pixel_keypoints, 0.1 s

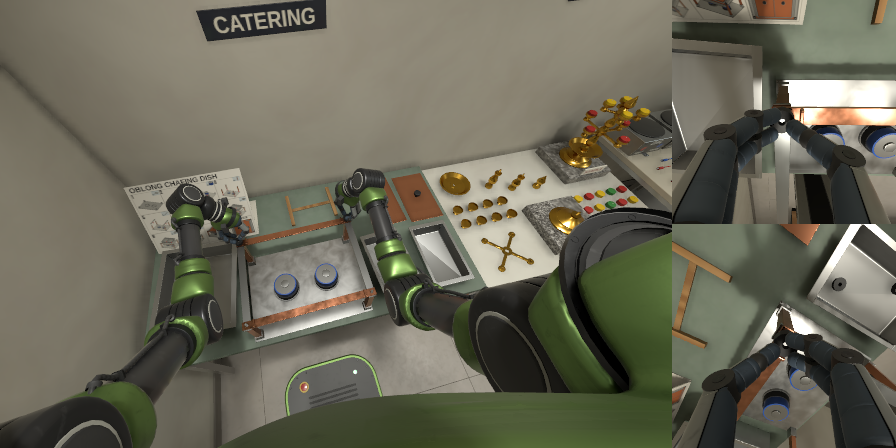R 40 -38 976, 1 54 84, 79 51 -34, 6, tips 0 -13 147, 12 10 147, -12 10 146. L -344 47 920, -1 53 85, 99 -14 10, 6, tips 0 11 146, 12 -11 147, -12 -13 148. Base. Camera 1025, 0 -53 -85

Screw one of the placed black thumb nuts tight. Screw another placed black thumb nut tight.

R510452497507483494511483502t500501499i500500500m500500500 L389490498403516501399520497t500500499i500502499m500502498 B500500500
